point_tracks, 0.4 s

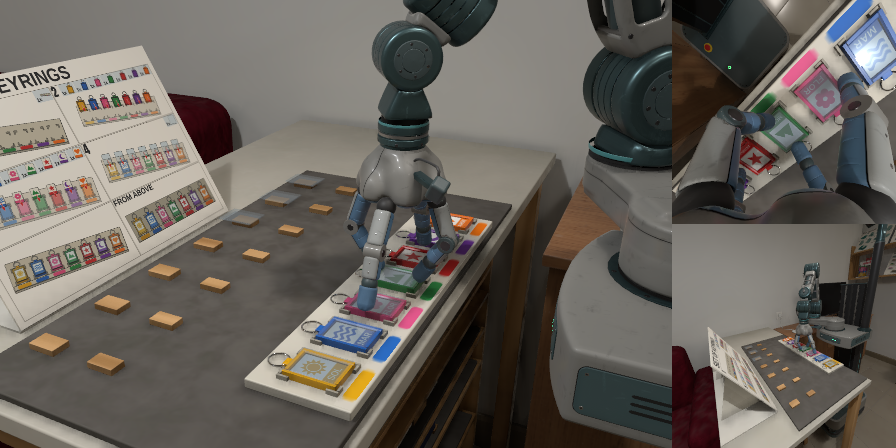R 79 51 865, 0 92 39, -90 -17 41, 38, tips 0 -29 156, 98 0 156, 0 28 156, -98 0 155. Camera 1276, 0 -92 -39
0: (400.6, 173.8, 0.818)
1: (418.5, 268.3, 0.853)
2: (376.1, 259.2, 0.876)
3: (0.000, -0.029, 0.156)
4: (0.098, 0.000, 0.156)
5: (0.000, 0.028, 0.156)
6: (-0.098, 0.000, 0.155)

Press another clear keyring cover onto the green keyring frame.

0: (400.4, 175.6, 0.819)
1: (412.7, 268.7, 0.857)
2: (381.3, 261.9, 0.874)
4: (0.105, 0.000, 0.152)
5: (0.000, 0.026, 0.155)
6: (-0.104, 0.000, 0.152)
